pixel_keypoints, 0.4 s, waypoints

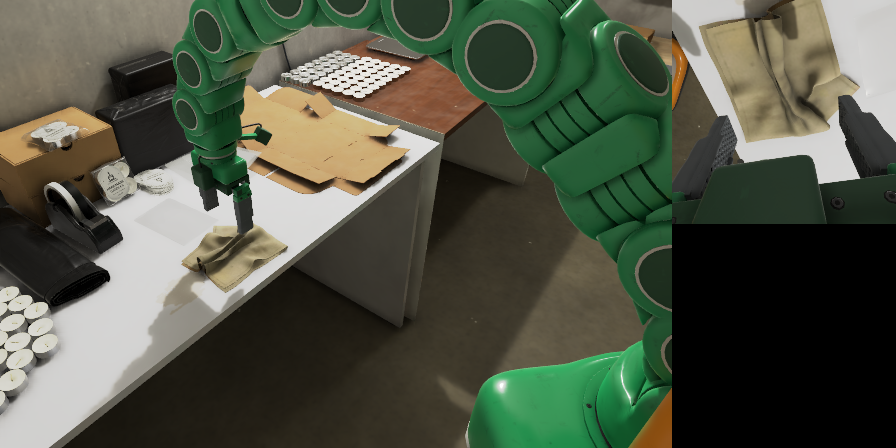R -197 -19 914, 0 78 62, -74 -42 53, 90. Camera 1398, 1 -78 -62

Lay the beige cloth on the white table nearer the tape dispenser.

R376343449408456450367419457
